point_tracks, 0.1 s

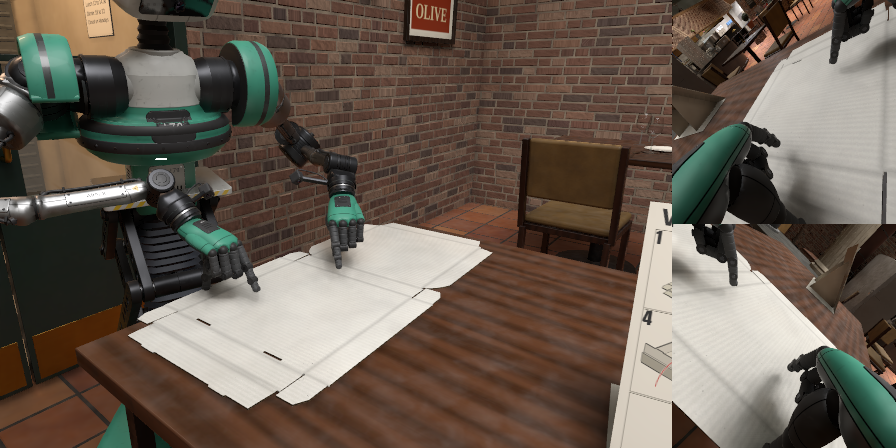R -198 115 895, 15 96 22, 89 -4 -46, 72, tips 15 -12 123, 15 106 124, 6 43 74, -10 40 66, -21 39 60. L 3 72 1025, 1 99 14, -6 -14 99, 72, tips 15 12 123, 15 -106 123, 6 -44 74, -10 -40 66, -21 -39 60. Base. Camera 1182, 0 -95 -30
0: (216.0, 222.5, 0.869)
1: (210.2, 283.9, 0.916)
2: (248.9, 285.0, 0.874)
3: (0.015, -0.012, 0.123)
4: (0.015, 0.106, 0.124)
5: (0.006, 0.043, 0.074)
6: (-0.010, 0.040, 0.066)
7: (-0.021, 0.039, 0.060)
10: (335.8, 200.8, 1.009)
11: (335.2, 252.5, 1.071)
12: (337.7, 261.3, 0.980)
13: (0.015, 0.012, 0.123)
14: (0.015, -0.106, 0.123)
15: (0.006, -0.044, 0.074)
16: (-0.010, -0.040, 0.066)
17: (-0.021, -0.039, 0.060)
base: (0.000, 0.000, 0.000)

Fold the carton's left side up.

0: (216.4, 223.7, 0.870)
1: (214.2, 285.2, 0.913)
2: (246.4, 285.8, 0.878)
3: (0.020, -0.006, 0.125)
10: (336.0, 201.3, 1.009)
11: (335.5, 253.2, 1.069)
12: (337.9, 261.6, 0.981)
13: (0.016, 0.009, 0.124)
